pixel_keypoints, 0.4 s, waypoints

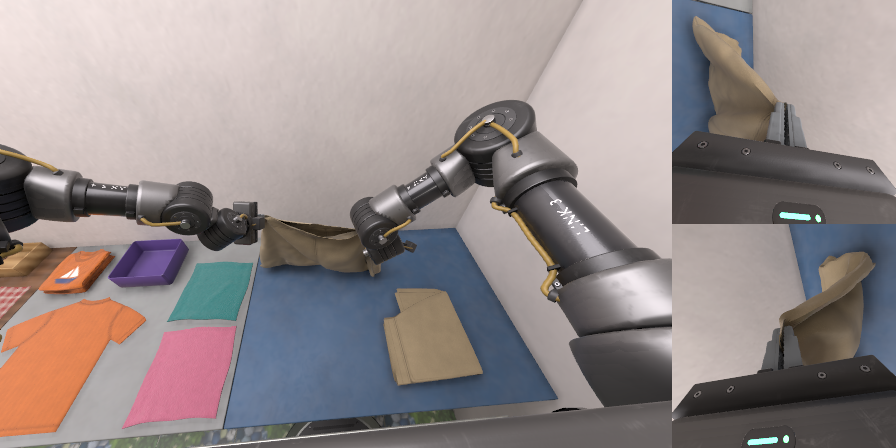R 116 17 703, 6 -14 99, -4 99 14, 3. L -234 -17 691, 6 -14 99, 4 -99 -14, 3. Base. Camera 837, 0 -70 -72

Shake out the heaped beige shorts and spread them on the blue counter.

R541519501536505501535512500 L405501500424490501424496499 B499500500
